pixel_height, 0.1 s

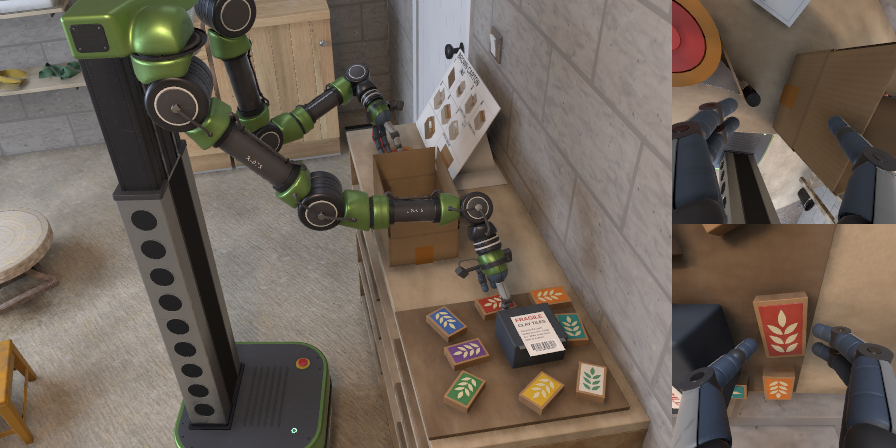R 293 1137 1146, 17 98 5, -27 0 96, 61, tips 0 -39 145, 12 39 146, -12 39 146. L 83 1045 1673, 29 88 -39, 33 -47 -82, 99, tips 0 59 145, 12 -58 146, -12 -58 147. Base. Camera 1193, -5 61 79, 100 8 0

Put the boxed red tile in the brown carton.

R495302032500500500496t500505500i500495500m500495500 L391150148500500500501t500500500i500500501m500500500 B500500500
